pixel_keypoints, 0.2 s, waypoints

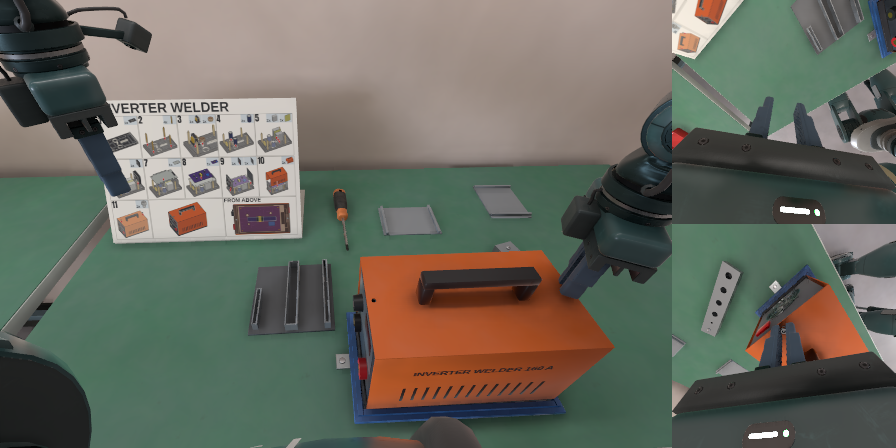R 297 74 392, 0 75 66, -42 60 -69, 8. L -262 -55 366, 0 76 65, 68 48 -56, 30. Base. Head 17 41. Camera 1296, 0 -75 -66

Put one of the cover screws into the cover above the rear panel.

R798465483736572480739590493 L216262500 B500500500
